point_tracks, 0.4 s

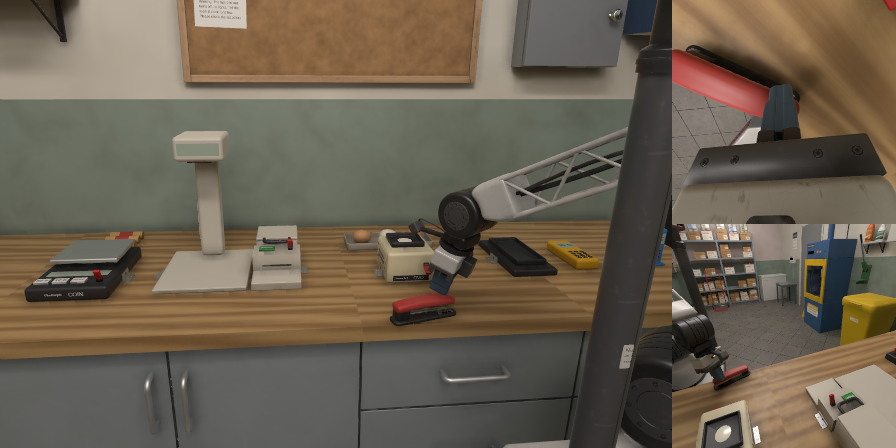R 224 134 1022, -20 84 51, 56 -32 76, 0. Camera 491, 0 -95 -30
0: (457.3, 239.2, 0.961)
1: (437.1, 287.1, 1.014)
2: (440.8, 283.1, 1.029)

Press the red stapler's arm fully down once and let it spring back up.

0: (457.3, 243.1, 0.963)
1: (437.1, 290.7, 1.016)
2: (440.8, 286.7, 1.031)
